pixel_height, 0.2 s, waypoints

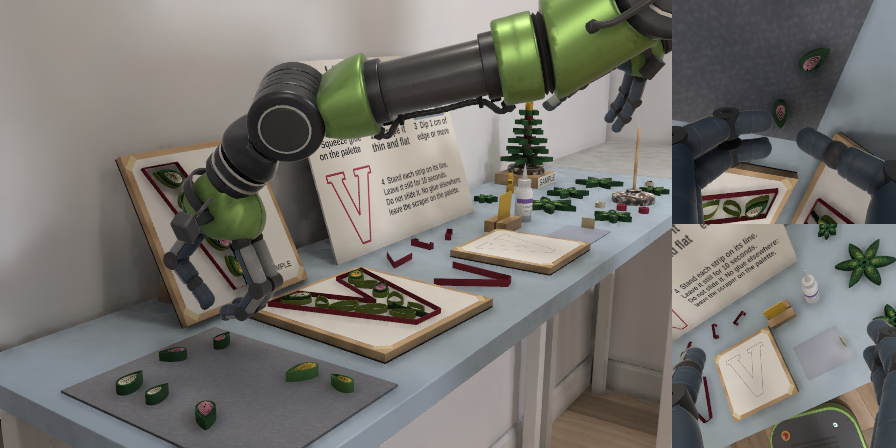R 385 125 1198, -47 78 42, 83 24 50, 126, tips 0 -75 146, 12 74 147, -12 74 147. L -126 288 770, -9 99 6, -89 -10 45, 17, tips 0 18 130, 12 -17 131, -12 -16 131. Base. Camera 330, 0 24 97, 100 1 0

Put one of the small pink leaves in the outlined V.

R585110205500500500500 L219314038498499498501t500499500i500500500m500501500 B500500500
